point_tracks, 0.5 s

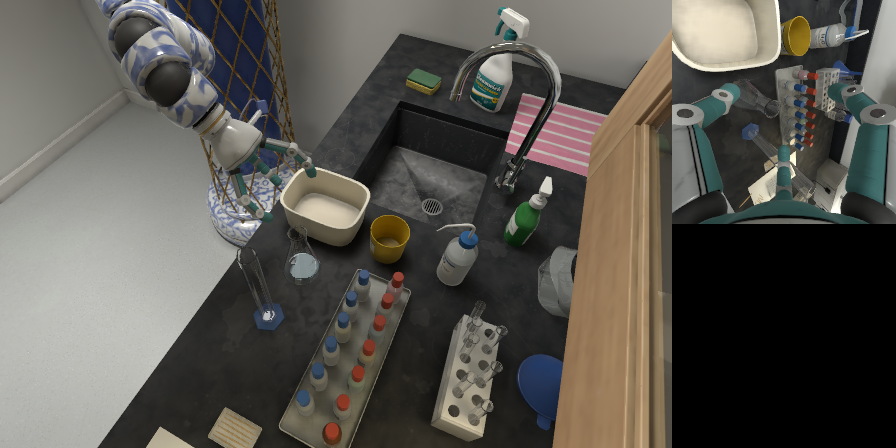R -95 -64 683, 62 60 50, 36 35 -87, 108, tips 0 -62 146, 54 31 147, -54 31 147. Camera 1656, 1 -58 -82
0: (232.0, 140.5, 0.623)
1: (274.6, 178.9, 0.738)
2: (291.6, 197.9, 0.627)
3: (0.000, -0.062, 0.146)
4: (0.054, 0.031, 0.147)
5: (-0.054, 0.031, 0.147)

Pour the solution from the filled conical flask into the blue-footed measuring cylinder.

0: (254.9, 148.5, 0.638)
1: (269.0, 197.2, 0.751)
2: (302.2, 213.7, 0.654)
